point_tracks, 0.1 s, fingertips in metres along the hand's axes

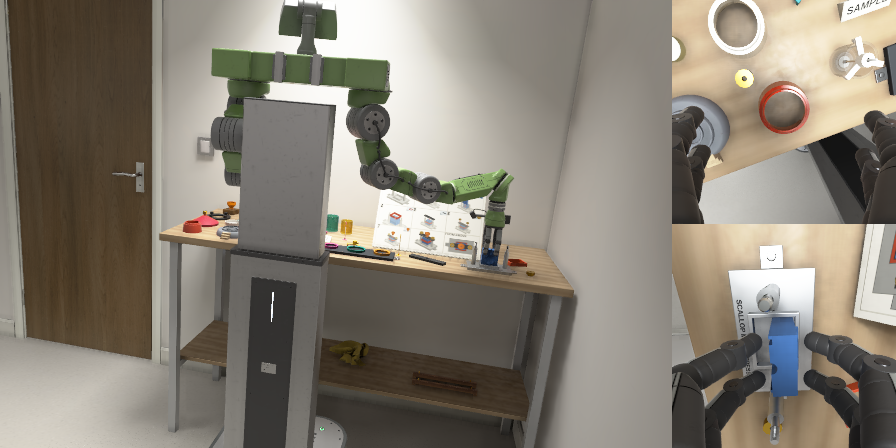R 564 94 1899, -7 97 24, 20 -22 96, 35, tips 18 -26 146, 18 26 146, -18 26 146, -18 -26 146. L -252 -92 2018, 4 97 25, 84 10 -53, 126, tips 18 74 147, 18 -74 147, -18 -74 147, -18 74 147. Base. Camera 544, 8 -97 -22
0: (494.1, 216.9, 1.871)
1: (489.9, 250.8, 1.873)
2: (488.6, 246.8, 1.925)
3 thumb: (0.018, -0.026, 0.146)
4 index: (0.018, 0.026, 0.146)
5 middle: (-0.018, 0.026, 0.146)
6 ring: (-0.018, -0.026, 0.146)
10: (267.9, 168.6, 1.988)
11: (284.9, 200.8, 1.979)
12: (255.9, 197.8, 2.057)
13 thumb: (0.018, 0.074, 0.147)
14 index: (0.018, -0.074, 0.147)
15 middle: (-0.018, -0.074, 0.147)
16 ring: (-0.018, 0.074, 0.147)
base: (0.000, 0.000, 0.000)

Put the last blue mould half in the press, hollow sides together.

0: (494.0, 216.4, 1.870)
1: (489.8, 250.3, 1.872)
2: (488.6, 246.3, 1.925)
4 index: (0.018, 0.025, 0.146)
10: (267.7, 168.6, 1.989)
11: (284.8, 200.8, 1.981)
12: (255.8, 197.7, 2.059)
13 thumb: (0.018, 0.073, 0.147)
14 index: (0.018, -0.073, 0.147)
15 middle: (-0.018, -0.073, 0.147)
16 ring: (-0.018, 0.073, 0.147)
